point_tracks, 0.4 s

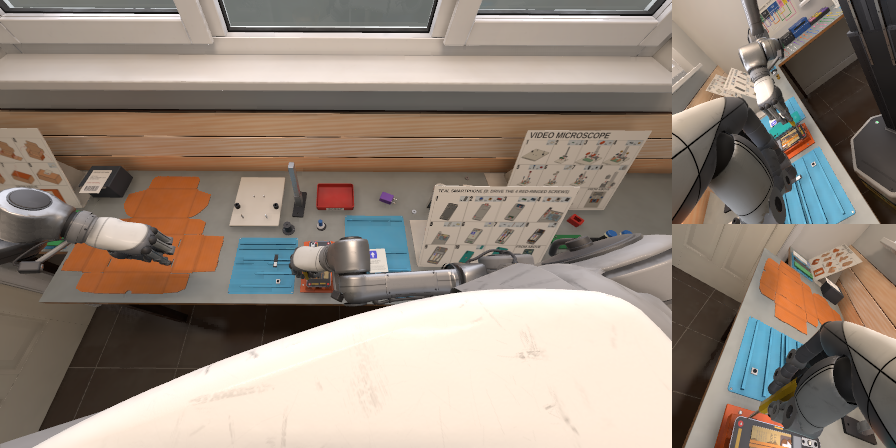R -87 145 723, -7 45 89, -96 -27 7, 4, tips 17 38 133, 26 59 135, 8 58 135, -11 38 70. L -408 88 589, 17 49 85, -98 9 15, 0, tips 23 -48 87, 19 -52 135, 6 -47 80, -11 -44 71. Base. Head -18 60. Camera 828, 0 -50 -87
0: (303.3, 259.3, 0.616)
1: (309.0, 273.7, 0.722)
2: (301.2, 271.3, 0.723)
3: (0.017, 0.038, 0.133)
4: (0.026, 0.059, 0.135)
5: (0.008, 0.058, 0.135)
6: (-0.011, 0.038, 0.070)
10: (117.9, 237.5, 0.487)
11: (160.6, 260.0, 0.591)
12: (167.9, 259.5, 0.588)
13: (0.023, -0.048, 0.087)
14: (0.019, -0.052, 0.135)
15: (0.006, -0.047, 0.080)
16: (-0.011, -0.044, 0.071)
base: (0.000, 0.000, 0.000)
head: (-0.315, 1.046)

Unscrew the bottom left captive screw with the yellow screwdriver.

0: (302.1, 260.8, 0.614)
1: (308.0, 274.0, 0.721)
2: (302.5, 270.1, 0.725)
3: (0.020, 0.055, 0.128)
4: (0.024, 0.050, 0.132)
5: (0.006, 0.048, 0.130)
10: (117.7, 237.4, 0.488)
11: (160.3, 260.0, 0.591)
12: (167.7, 259.5, 0.588)
14: (0.018, -0.052, 0.135)
head: (-0.313, 1.046)
